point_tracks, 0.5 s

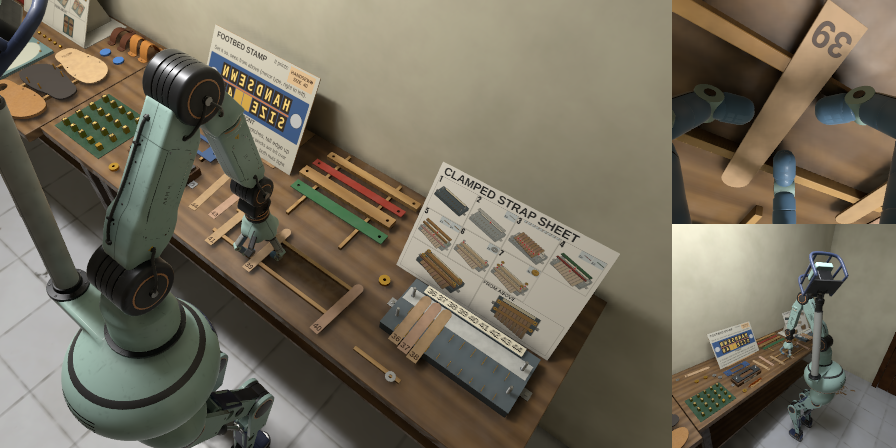R -189 68 1369, 0 61 79, -77 -50 39, 47, tips 0 -31 133, 27 16 133, -27 16 133. Base. Camera 1954, 0 -61 -79
0: (258.1, 220.9, 1.274)
1: (272.8, 255.3, 1.356)
2: (254.6, 242.0, 1.383)
3: (0.000, -0.031, 0.133)
4: (0.027, 0.016, 0.133)
5: (-0.027, 0.016, 0.133)
base: (0.000, 0.000, 0.000)

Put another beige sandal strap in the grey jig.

0: (258.1, 220.9, 1.274)
1: (270.3, 253.4, 1.360)
2: (257.1, 243.8, 1.379)
3: (0.000, -0.023, 0.132)
4: (0.018, 0.011, 0.131)
5: (-0.017, 0.010, 0.131)
